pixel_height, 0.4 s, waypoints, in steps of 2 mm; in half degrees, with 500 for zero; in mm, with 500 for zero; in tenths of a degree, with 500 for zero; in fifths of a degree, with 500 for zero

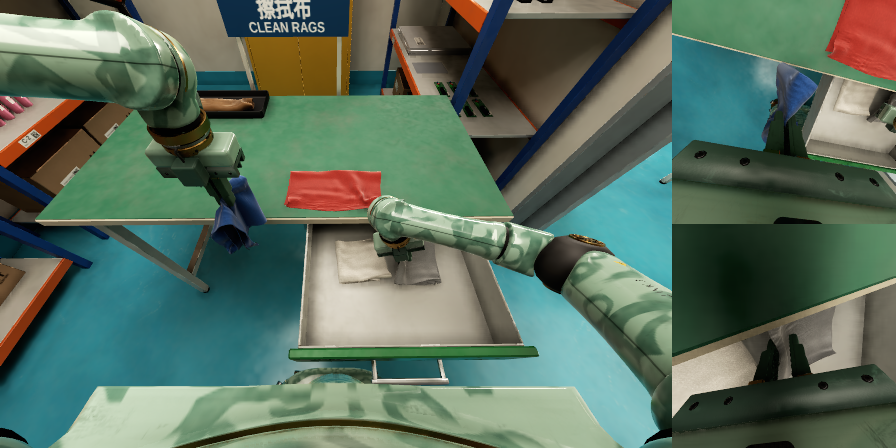R 186 562 267, 37 93 1, 93 -37 0, 16. L -201 312 265, 0 100 0, 100 0 1, 4. Base. Head 0 56. Camera 1262, 0 83 56, 100 0 0

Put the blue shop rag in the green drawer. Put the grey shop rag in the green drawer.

R395255354499500532500 L225198475500500500496 B500500500
